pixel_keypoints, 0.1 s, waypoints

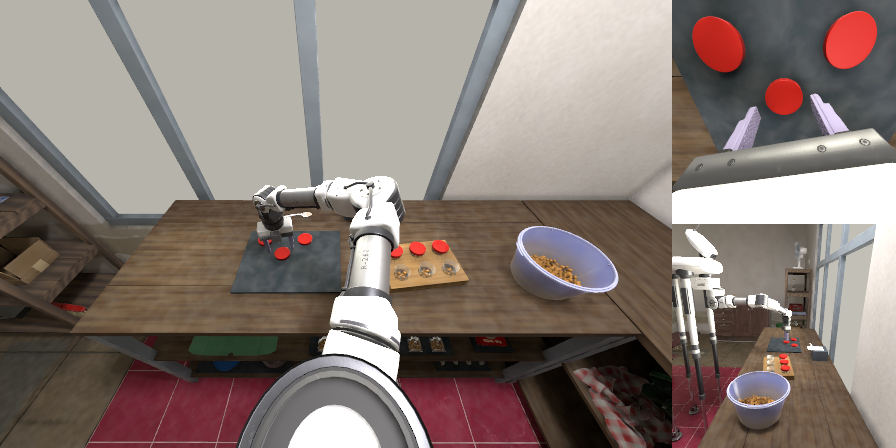R -203 85 820, 0 71 71, 97 -16 16, 71. Base. Head -1 45. Camera 1456, 0 -70 -71

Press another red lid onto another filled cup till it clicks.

R438499500431536500456530500 B500500500 E499498
